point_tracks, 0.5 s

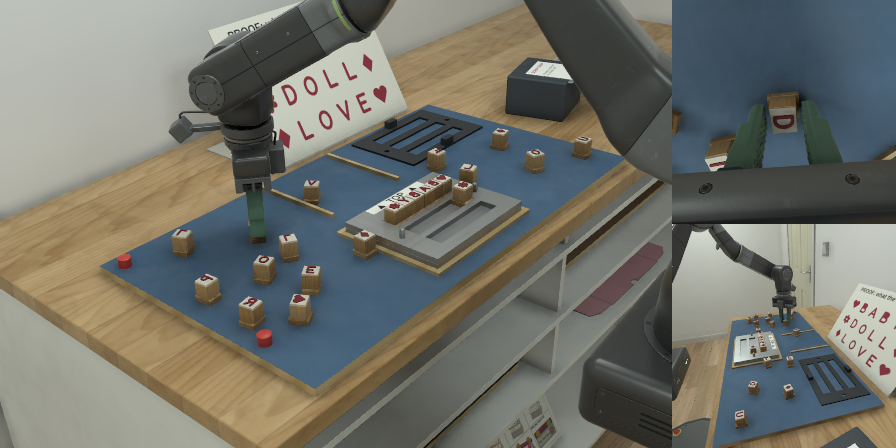R -110 -3 1178, 4 87 48, -13 -48 87, 28. Camera 604, -4 -87 -48
0: (247.8, 141.0, 1.119)
1: (256.7, 229.0, 1.157)
2: (254.9, 212.7, 1.198)

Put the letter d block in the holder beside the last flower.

0: (247.6, 138.5, 1.118)
1: (255.9, 221.9, 1.167)
2: (255.1, 215.1, 1.185)
